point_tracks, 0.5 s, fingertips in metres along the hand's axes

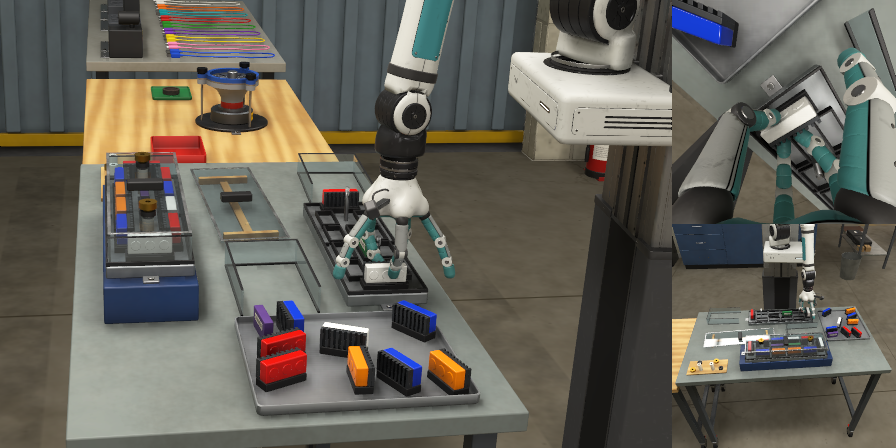R 87 66 1787, -6 95 31, -19 -31 93, 24, tips 0 -20 147, 89 -29 145, 11 16 145, -12 16 145, -89 -29 145. Base. Camera 1583, 5 -94 -35
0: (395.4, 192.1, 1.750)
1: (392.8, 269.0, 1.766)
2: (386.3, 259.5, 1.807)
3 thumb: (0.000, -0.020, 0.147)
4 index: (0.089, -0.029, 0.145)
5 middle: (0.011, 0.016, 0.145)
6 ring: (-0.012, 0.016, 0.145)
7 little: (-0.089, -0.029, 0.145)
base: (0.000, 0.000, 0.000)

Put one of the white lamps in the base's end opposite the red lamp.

0: (395.8, 192.4, 1.750)
1: (393.5, 269.7, 1.765)
2: (386.4, 259.5, 1.809)
3 thumb: (0.000, -0.021, 0.147)
4 index: (0.089, -0.028, 0.145)
5 middle: (0.013, 0.017, 0.145)
6 ring: (-0.013, 0.018, 0.145)
